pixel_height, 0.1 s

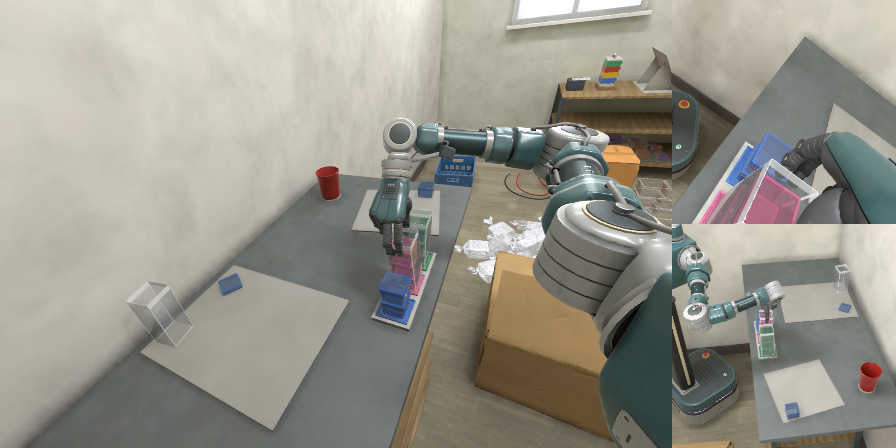R 89 431 546, 10 100 3, -45 7 -89, 57, tips 16 11 124, 24 83 125, 6 83 125, -11 43 56, -22 42 51. Base. Camera 577, -7 56 83, 99 13 0

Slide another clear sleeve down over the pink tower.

R401240143499500504485t501519498i499491499m500490498r500500500l501499501 B500500500
